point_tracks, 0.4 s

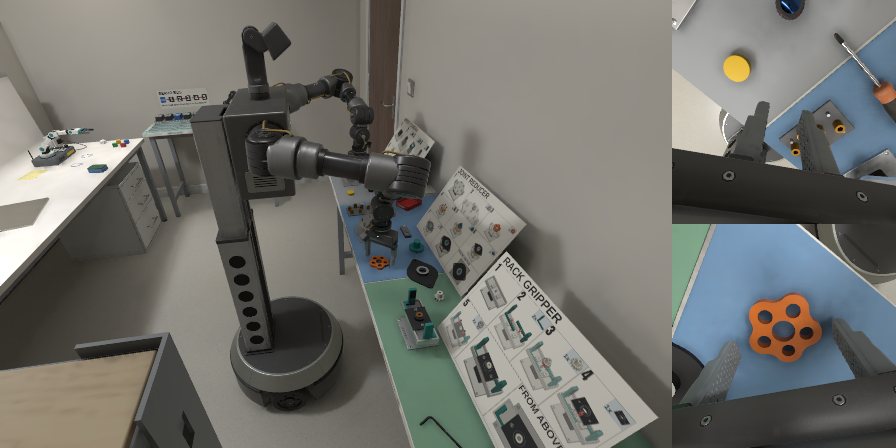R 160 120 1249, 4 84 55, -82 -29 49, 90. L 111 -218 1603, 4 84 55, 67 39 -64, 29. Base. Camera 818, -4 -84 -55
0: (380.2, 228.8, 1.183)
1: (392.7, 261.1, 1.222)
2: (366.0, 251.1, 1.276)
10: (358.6, 152.0, 1.537)
11: (362.5, 178.0, 1.587)
12: (355.0, 174.8, 1.618)
base: (0.000, 0.000, 0.000)

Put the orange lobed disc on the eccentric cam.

0: (379.8, 231.7, 1.191)
1: (392.2, 263.9, 1.229)
2: (365.7, 253.7, 1.284)
10: (358.5, 152.0, 1.537)
11: (362.4, 178.0, 1.587)
12: (354.9, 174.8, 1.619)
